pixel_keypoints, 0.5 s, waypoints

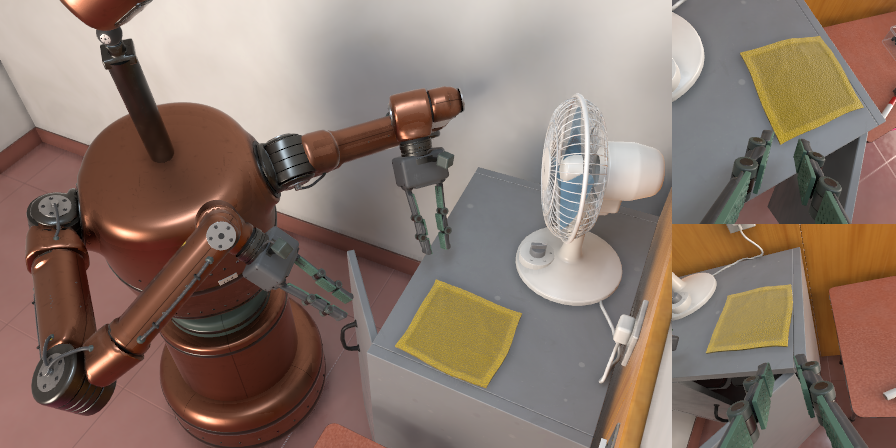R 3 146 1161, 78 55 29, -30 74 -61, 28. L 200 35 1270, 22 96 19, -94 26 -23, 28. Camera 1839, -9 -70 -71

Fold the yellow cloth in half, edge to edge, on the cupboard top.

R491570530539613532531642532 L580457509581544519603533517
